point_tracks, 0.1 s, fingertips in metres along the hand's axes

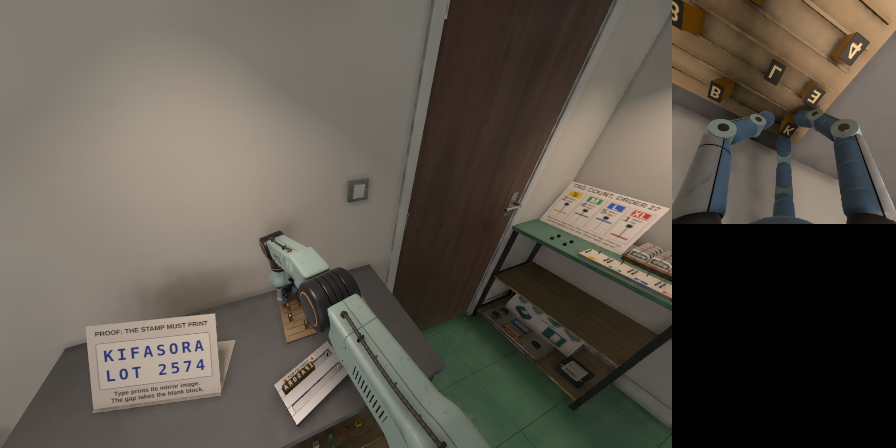R -191 273 873, 5 82 57, -93 24 -28, 28, tips 0 -22 147, 19 11 146, -19 11 147. Base. Camera 726, 0 -85 -52
0: (280.3, 271.4, 0.806)
1: (292.1, 291.0, 0.880)
2: (279.9, 295.0, 0.867)
3 thumb: (0.000, -0.022, 0.147)
4 index: (0.019, 0.011, 0.146)
5 middle: (-0.019, 0.011, 0.147)
base: (0.000, 0.000, 0.000)

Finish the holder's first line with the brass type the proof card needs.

0: (280.3, 271.4, 0.805)
1: (290.7, 291.4, 0.878)
2: (281.3, 294.5, 0.868)
3 thumb: (0.000, -0.016, 0.147)
4 index: (0.016, 0.009, 0.147)
5 middle: (-0.014, 0.008, 0.147)
